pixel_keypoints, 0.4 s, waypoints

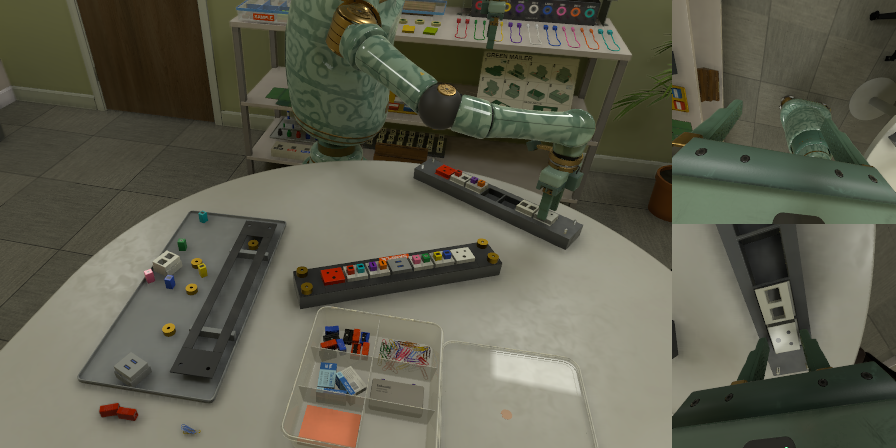R 499 -34 1218, -2 80 60, 70 -42 58, 44. L 496 -596 1665, -1 80 61, -24 59 -78, 110. Base. Camera 763, 1 -80 -61

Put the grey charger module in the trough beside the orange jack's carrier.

R728391482707467483720452484 L660164500 B500500500
